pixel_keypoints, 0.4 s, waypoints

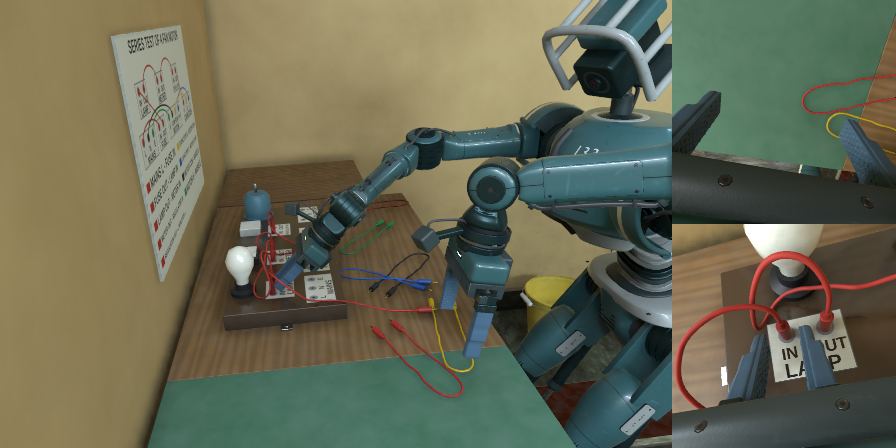R -116 118 1107, -67 71 22, -10 -38 92, 28. L 174 140 741, -13 92 37, -7 -39 92, 110. Base. Camera 595, -5 -92 -38

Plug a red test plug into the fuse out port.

R497449469481535483479520483 L641531500609611500635687500 B500500500
